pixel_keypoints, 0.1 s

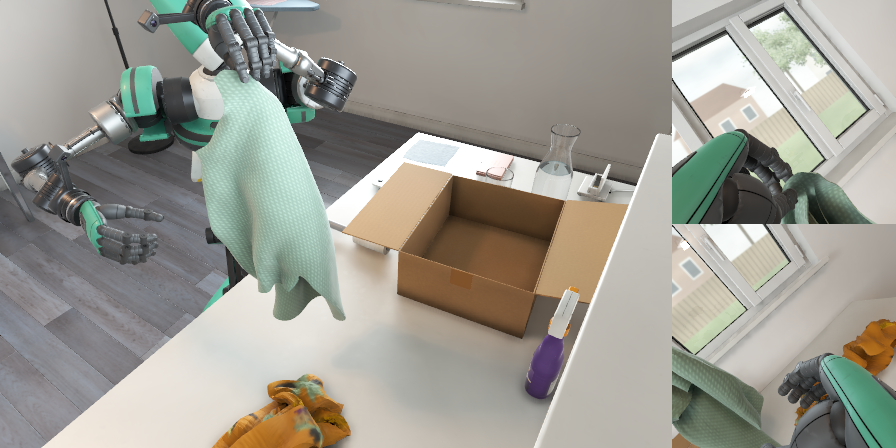R -332 8 857, 97 8 22, 13 60 -79, 51, tips 15 14 125, 21 80 125, 4 80 125, -12 81 122, -28 83 109. L -130 -214 689, 39 92 -8, -30 21 93, 0, tips 17 -44 122, 22 -59 126, 4 -53 123, -13 -51 122, -28 -53 109. Camera 852, -5 -79 -60

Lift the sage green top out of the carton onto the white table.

R245497500320487503313525498t500500500i500501500m500500500r500500500l500500500 L380172500t502479489i497517493m501503498r500500500l500500500
